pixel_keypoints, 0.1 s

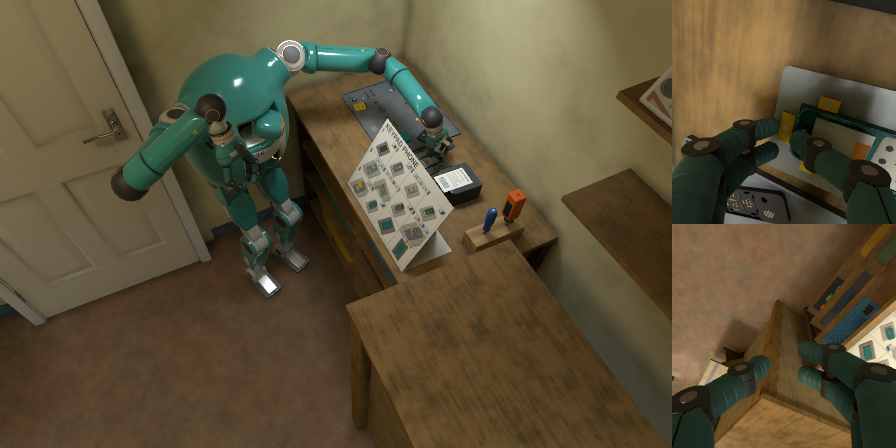R -243 -112 1363, 23 69 69, 50 -69 52, 22, tips 0 -20 145, 12 19 146, -12 19 147. L 398 -274 1917, 31 36 88, -75 66 -1, 8, tips 0 13 146, 12 -12 146, -12 -12 147. Base. Camera 2275, -3 -58 -82

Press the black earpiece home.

R393384500404446499415428502t500500500i500499500m500500500 L599368502599398502607387502t500501500i500499500m500500500 B500500500
